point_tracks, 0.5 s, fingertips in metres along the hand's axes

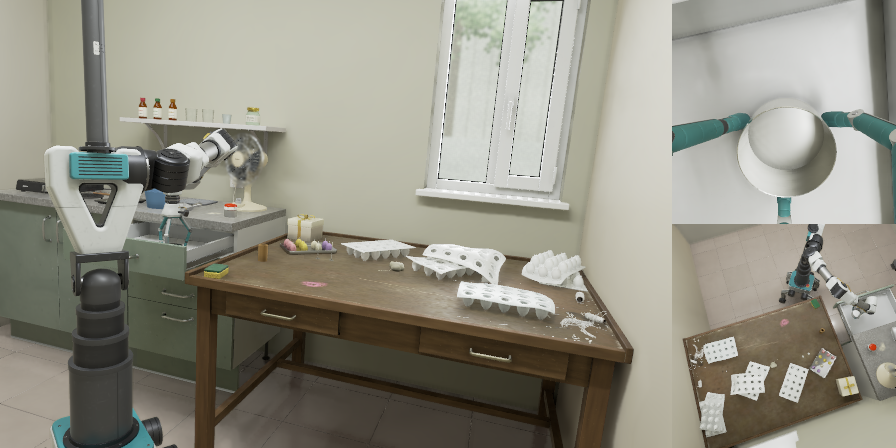R -693 112 2073, -6 98 17, -86 3 -50, 83, tips 0 -46 199, 42 25 199, -42 25 199. Base. Camera 509, 7 -98 -17
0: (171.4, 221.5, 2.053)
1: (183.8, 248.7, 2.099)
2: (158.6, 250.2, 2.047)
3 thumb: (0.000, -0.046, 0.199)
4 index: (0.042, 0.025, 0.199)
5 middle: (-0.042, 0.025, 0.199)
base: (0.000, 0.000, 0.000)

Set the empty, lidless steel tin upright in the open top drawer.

0: (171.5, 223.7, 2.055)
1: (184.5, 250.7, 2.103)
2: (157.9, 252.3, 2.048)
3 thumb: (0.000, -0.050, 0.199)
4 index: (0.046, 0.027, 0.200)
5 middle: (-0.045, 0.027, 0.200)
